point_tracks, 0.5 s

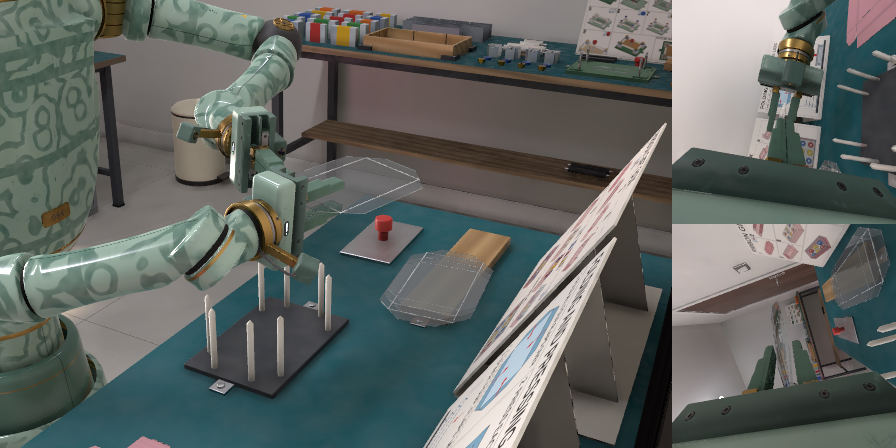R -5 -34 996, 66 -29 69, -9 89 45, 24. L -72 -61 1032, 48 46 -75, -11 88 47, 0. Base. Camera 583, 2 -91 -41
0: (262.5, 223.6, 0.913)
1: (332.4, 180.4, 0.986)
2: (329.4, 211.6, 1.006)
10: (244.5, 142.0, 1.122)
11: (279.8, 183.5, 1.037)
12: (280.9, 169.8, 1.028)
base: (0.000, 0.000, 0.000)

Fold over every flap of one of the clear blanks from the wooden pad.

0: (261.9, 223.3, 0.912)
1: (331.2, 189.1, 0.990)
2: (329.8, 203.3, 0.999)
10: (244.4, 142.0, 1.122)
11: (279.6, 183.5, 1.037)
12: (280.7, 169.7, 1.027)
